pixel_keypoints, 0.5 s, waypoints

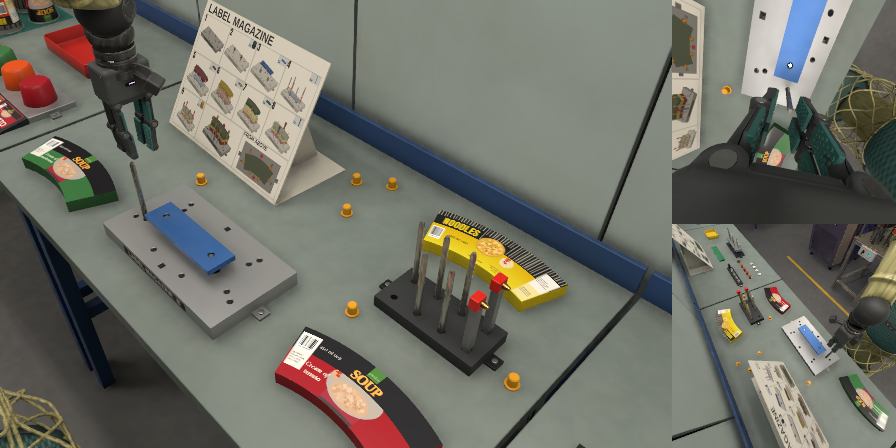R -342 -144 1047, -1 76 65, -72 45 -53, 26. Base. Camera 784, 1 -76 -65

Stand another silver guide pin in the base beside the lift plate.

R395289442414381447391397446 B500500500
